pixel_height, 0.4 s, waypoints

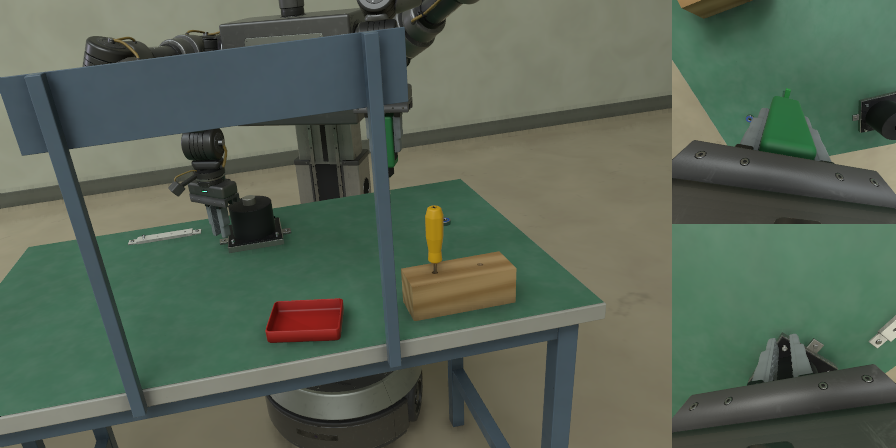R -319 514 1183, 0 100 1, -83 0 55, 18. L 68 334 1125, 0 100 0, -95 0 32, 42. Base. Camera 575, -4 41 91, 99 10 0

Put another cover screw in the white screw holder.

R231235037500500500500 L384144243500498500488 B500500500
